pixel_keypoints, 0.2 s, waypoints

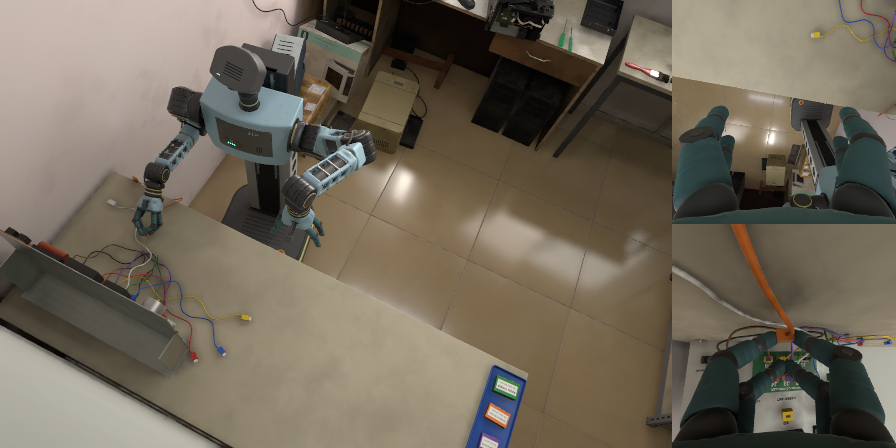R -701 27 1813, -25 96 13, 96 26 -5, 11, tips 18 -13 130, 19 15 131, -19 6 130, -19 -4 130. L -109 22 1411, -8 45 89, -96 -28 5, 112, tips 19 66 131, 19 -66 131, -19 -66 131, -19 66 131. Base. Camera 1730, 8 -46 -89

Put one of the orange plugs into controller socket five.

R315457492306504492311506493t501517493i500470484m500475484r500527482 L462480500
